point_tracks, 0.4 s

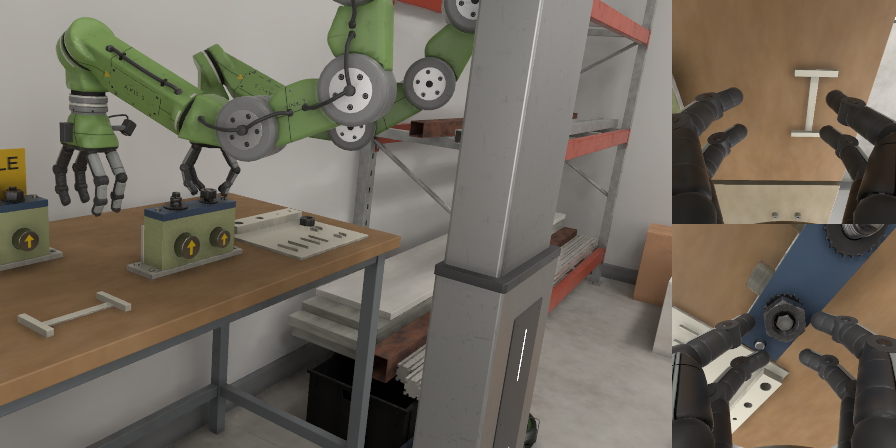R -270 -78 1319, -8 97 25, -100 -7 -7, 47, tips 19 -32 147, 18 31 147, -18 21 145, -18 -22 145. L -419 -39 1046, -8 96 25, 82 21 -53, 70, tips 18 43 146, 18 -43 146, -18 -43 146, -18 43 147. Base. Camera 426, 9 -96 -25
0: (211.2, 130.8, 1.289)
1: (225.1, 187.9, 1.322)
2: (193.8, 185.7, 1.317)
3: (0.019, -0.032, 0.147)
4: (0.018, 0.031, 0.147)
5: (-0.018, 0.021, 0.145)
6: (-0.018, -0.022, 0.145)
10: (88.2, 129.5, 1.016)
11: (105.8, 205.1, 1.023)
12: (73.9, 195.2, 1.070)
13: (0.018, 0.043, 0.146)
14: (0.018, -0.043, 0.146)
15: (-0.018, -0.043, 0.146)
16: (-0.018, 0.043, 0.147)
base: (0.000, 0.000, 0.000)

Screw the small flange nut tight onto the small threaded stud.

0: (204.4, 130.6, 1.281)
1: (213.0, 185.3, 1.337)
2: (191.2, 188.5, 1.285)
3: (0.019, -0.030, 0.147)
4: (0.018, 0.030, 0.147)
5: (-0.018, 0.029, 0.147)
6: (-0.018, -0.029, 0.147)
10: (88.2, 129.5, 1.016)
11: (105.9, 205.1, 1.022)
12: (73.8, 195.2, 1.070)
16: (-0.018, 0.044, 0.147)
